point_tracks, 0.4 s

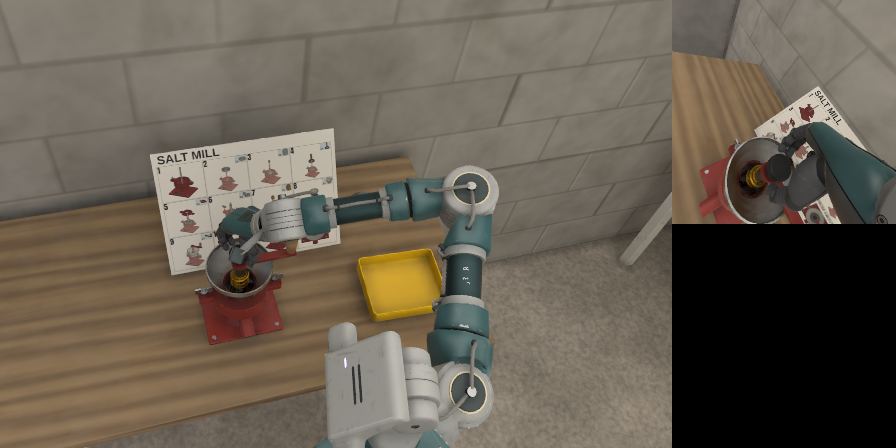R -196 57 1368, -10 59 80, -74 -58 33, 47, tips 15 16 124, 24 77 125, 6 78 125, -10 40 66, -21 39 59. Base. Camera 2153, 10 -59 -80
0: (237.8, 215.4, 1.272)
1: (250.1, 260.8, 1.357)
2: (227.1, 241.3, 1.379)
3: (0.015, 0.016, 0.124)
4: (0.024, 0.077, 0.125)
5: (0.006, 0.078, 0.125)
6: (-0.010, 0.040, 0.066)
7: (-0.021, 0.039, 0.059)
base: (0.000, 0.000, 0.000)

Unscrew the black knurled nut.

0: (237.2, 214.9, 1.272)
1: (235.5, 264.3, 1.348)
2: (240.1, 237.2, 1.388)
3: (0.015, 0.017, 0.124)
4: (0.024, 0.078, 0.125)
